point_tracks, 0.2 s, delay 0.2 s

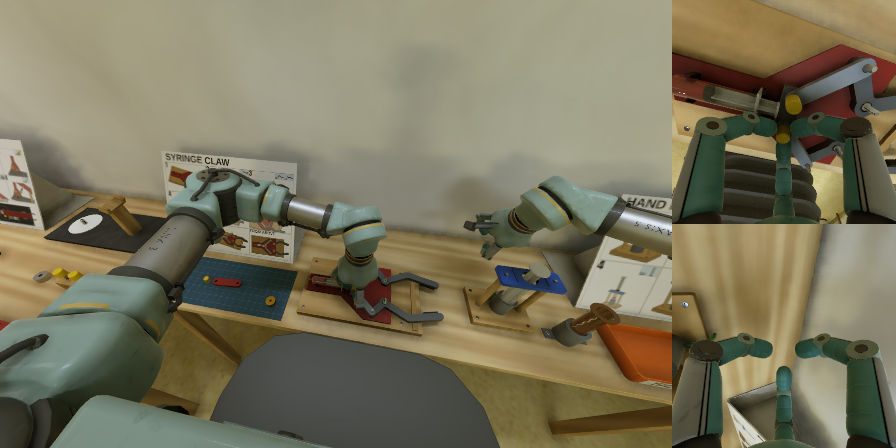R 413 44 609, 16 33 93, 55 -81 20, 29, tips 0 -22 133, 19 11 132, -19 11 133. L 49 174 590, 0 71 71, 81 -42 41, 17, tips 0 16 131, 15 -9 132, -14 -8 132. Base. Camera 582, 0 -71 -71
0: (513.7, 224.6, 0.498)
1: (484.3, 246.7, 0.604)
2: (491.7, 231.7, 0.614)
3: (0.000, -0.022, 0.133)
4: (0.019, 0.011, 0.132)
5: (-0.019, 0.011, 0.133)
10: (357.0, 262.9, 0.505)
11: (359.3, 285.8, 0.597)
12: (348.2, 293.6, 0.582)
13: (0.000, 0.016, 0.131)
14: (0.015, -0.009, 0.132)
15: (-0.014, -0.008, 0.132)
base: (0.000, 0.000, 0.000)

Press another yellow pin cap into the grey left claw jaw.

0: (513.6, 224.6, 0.497)
1: (484.2, 246.8, 0.604)
2: (491.8, 231.7, 0.614)
3: (0.000, -0.023, 0.132)
5: (-0.019, 0.011, 0.132)
10: (345.5, 253.0, 0.475)
11: (351.6, 275.6, 0.572)
12: (337.5, 285.4, 0.555)
13: (0.000, 0.020, 0.132)
14: (0.018, -0.011, 0.133)
15: (-0.017, -0.010, 0.133)
